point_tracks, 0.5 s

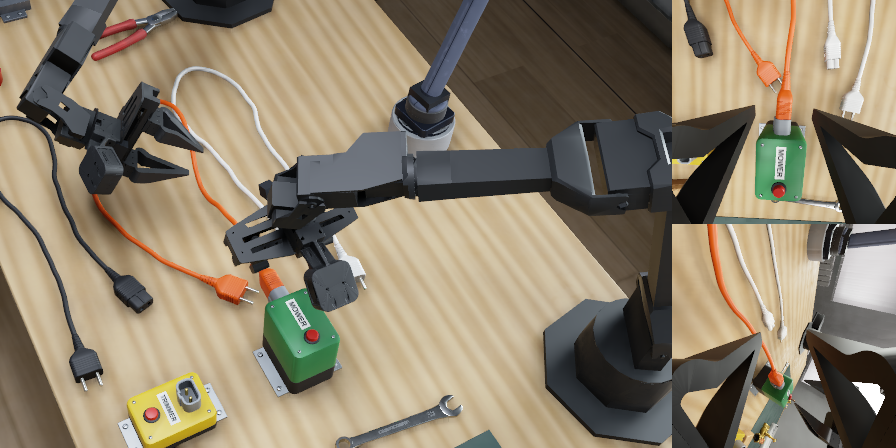R -196 -84 1206, 82 32 47, 54 -68 -49, 40. L -73 38 1105, -24 40 89, 86 -33 38, 50. Camera 1039, 10 -61 -79
0: (101.6, 126.3, 1.150)
1: (176.8, 175.2, 1.221)
2: (197.6, 143.1, 1.191)
10: (294.7, 214.5, 0.999)
11: (300.4, 244.6, 1.118)
12: (248.9, 264.6, 1.092)

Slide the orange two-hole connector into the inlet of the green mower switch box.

0: (101.6, 126.1, 1.150)
1: (176.8, 175.1, 1.221)
2: (197.5, 143.0, 1.191)
10: (295.1, 210.3, 0.993)
11: (300.7, 241.1, 1.112)
12: (249.0, 261.1, 1.086)
